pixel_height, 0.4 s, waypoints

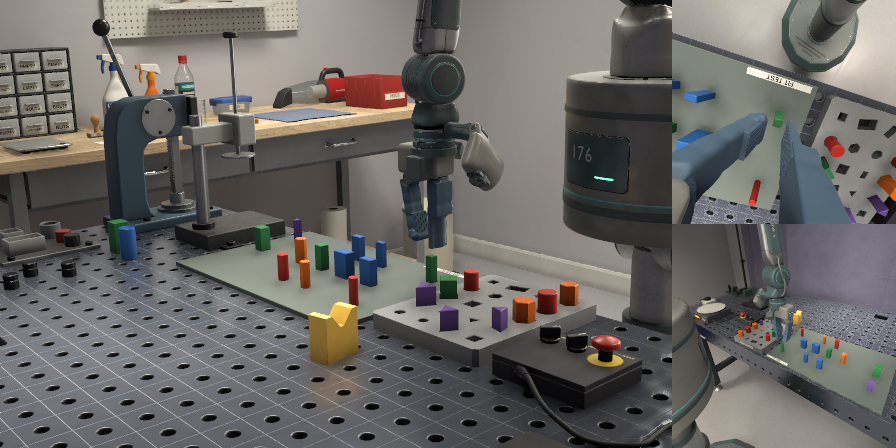R 142 344 1297, 0 100 0, 63 0 -78, 22. Base. Camera 425, -1 24 97, 100 4 0

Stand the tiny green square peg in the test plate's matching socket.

R433261042500500500500 B500500500
